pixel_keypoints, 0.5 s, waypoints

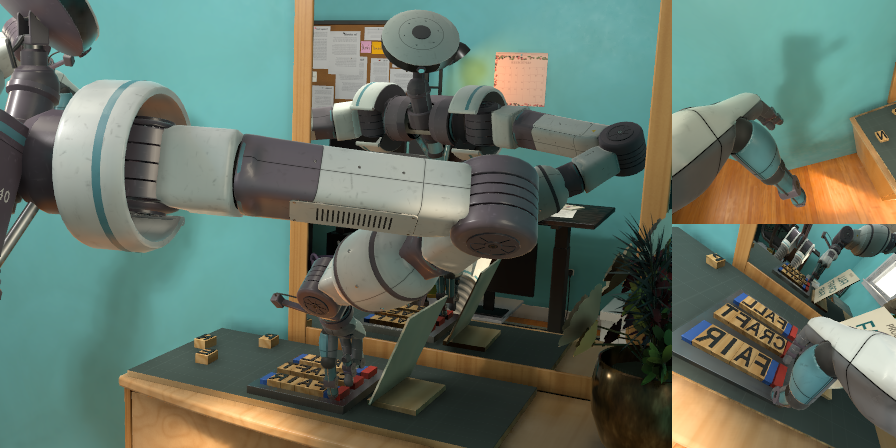R 10 311 1629, -2 98 18, 45 -15 88, 30, tips 21 23 153, 22 92 154, 9 55 93. L -602 -183 1880, -3 98 17, -25 16 -95, 119, tips 22 14 152, 30 -130 154, 6 -130 154. Camera 649, 3 -98 -17

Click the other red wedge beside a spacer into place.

R505655501500748503509737500t499501500i500500500m500500499 L233298500
